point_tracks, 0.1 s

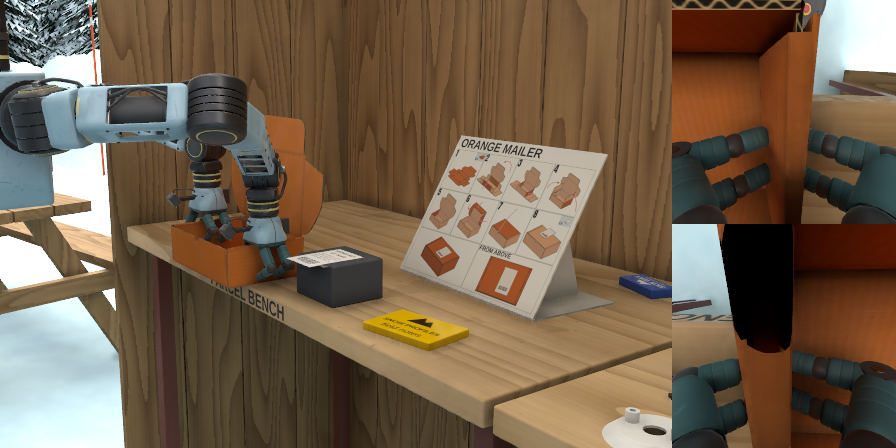R -134 115 1576, 3 98 19, -57 -14 81, 3, tips 19 -10 107, 19 9 107, -19 9 107, -19 -10 108. L -273 50 1763, 0 98 20, -57 -16 80, 17, tips 19 15 107, 19 -18 107, -19 -18 107, -19 15 107. Base. Camera 1289, 0 -98 -20
0: (262.9, 221.5, 1.554)
1: (268.5, 283.7, 1.567)
2: (262.6, 281.4, 1.585)
3: (0.019, -0.010, 0.107)
4: (0.019, 0.009, 0.107)
5: (-0.019, 0.009, 0.107)
6: (-0.019, -0.010, 0.108)
10: (206.6, 191.3, 1.739)
11: (204.8, 244.6, 1.778)
12: (212.4, 247.7, 1.748)
13: (0.019, 0.015, 0.107)
14: (0.019, -0.018, 0.107)
15: (-0.019, -0.018, 0.107)
16: (-0.019, 0.015, 0.107)
base: (0.000, 0.000, 0.000)

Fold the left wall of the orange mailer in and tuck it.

0: (263.0, 226.1, 1.556)
1: (268.2, 288.0, 1.569)
2: (263.0, 286.0, 1.585)
3: (0.019, 0.002, 0.097)
4: (0.019, -0.009, 0.090)
5: (-0.019, -0.008, 0.091)
6: (-0.019, 0.009, 0.090)
10: (206.7, 192.1, 1.741)
11: (206.4, 245.9, 1.774)
12: (210.8, 247.7, 1.757)
13: (0.019, 0.010, 0.103)
14: (0.019, -0.008, 0.102)
15: (-0.019, -0.008, 0.102)
16: (-0.019, 0.004, 0.099)
